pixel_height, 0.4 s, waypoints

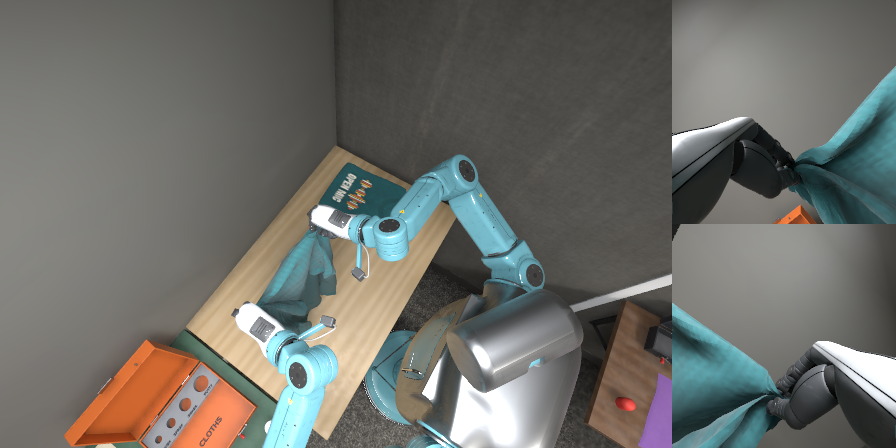R -66 733 334, -40 88 25, -75 -47 47, 0, tips 15 28 123, 21 43 123, 4 44 124. L -198 731 125, -39 88 25, 75 47 -46, 0, tips 16 -35 124, 22 -50 126, 4 -47 126. Base. Camera 1385, -2 91 42, 100 2 0

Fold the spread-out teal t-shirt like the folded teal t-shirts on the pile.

R313226646493496487499t505540481i497478486m501490493 L250313653491505488500t505459478i495530482m502514491 B500500500
